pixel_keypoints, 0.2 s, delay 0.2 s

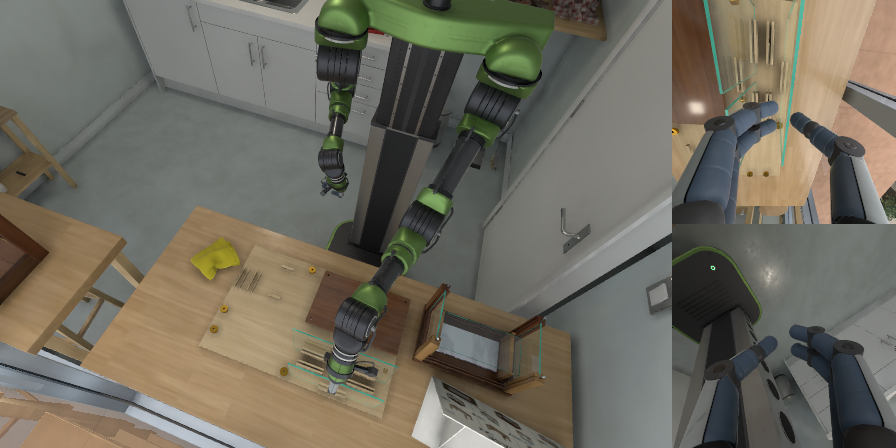R -21 -144 1469, -23 16 96, -70 -71 -5, 13, tips 0 -16 146, 12 14 147, -12 15 146. L 4 389 908, -8 58 81, -33 75 -57, 14, tips 0 16 145, 12 -15 147, -12 -15 147. Base. Camera 2038, 6 -55 -83

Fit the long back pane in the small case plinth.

R501435500t500500500i500500500m500501500 L501718526496739529499725523t500501500i500500500m500500500 B500500500
